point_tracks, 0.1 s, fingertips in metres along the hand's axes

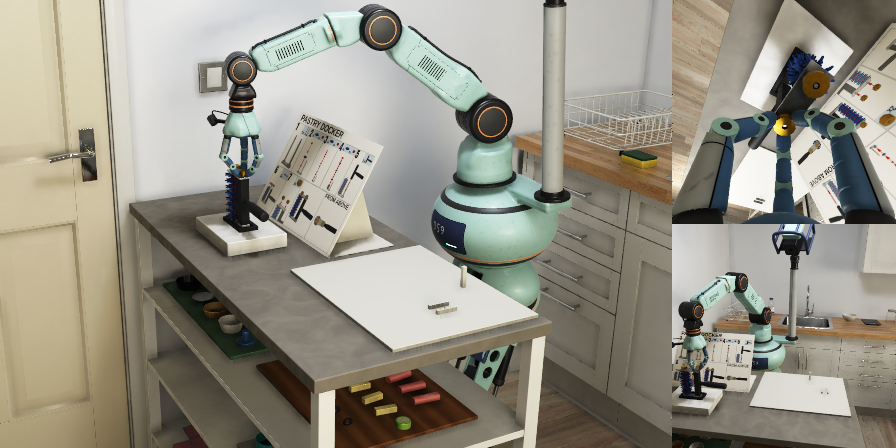R -229 -133 2367, -1 94 33, 87 -16 47, 20, tips 0 -18 146, 16 9 146, -15 8 146. Base. Camera 1717, 1 -94 -33
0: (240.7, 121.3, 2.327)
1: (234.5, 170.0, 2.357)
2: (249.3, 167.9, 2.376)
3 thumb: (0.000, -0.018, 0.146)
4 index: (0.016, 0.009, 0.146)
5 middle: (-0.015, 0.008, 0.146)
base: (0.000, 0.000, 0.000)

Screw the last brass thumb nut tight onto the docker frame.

0: (240.7, 120.9, 2.326)
1: (235.2, 170.1, 2.353)
2: (248.6, 167.0, 2.379)
3 thumb: (0.000, -0.020, 0.146)
4 index: (0.018, 0.010, 0.146)
5 middle: (-0.017, 0.009, 0.146)
